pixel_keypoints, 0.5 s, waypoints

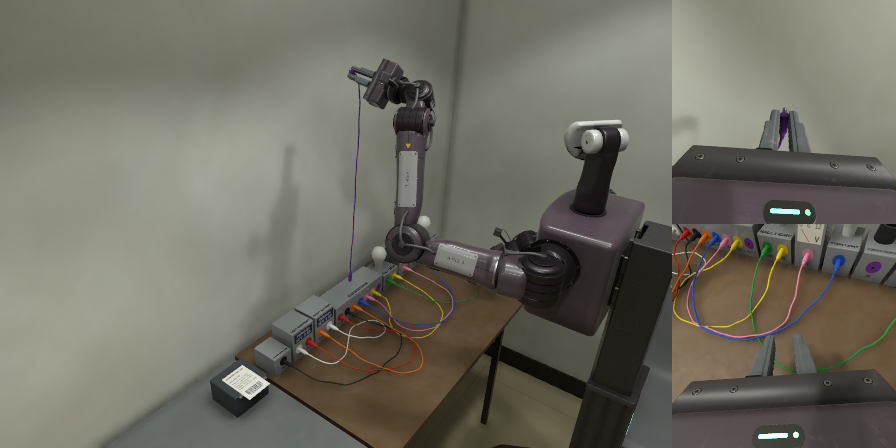R 502 165 1856, -73 49 47, 25 -46 86, 22. L 49 -395 1360, -74 -43 51, 47 -88 -5, 11. Base. Camera 1132, -1 -88 -47

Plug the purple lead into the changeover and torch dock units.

R667544500 L554295500519270500516280500 B500500500
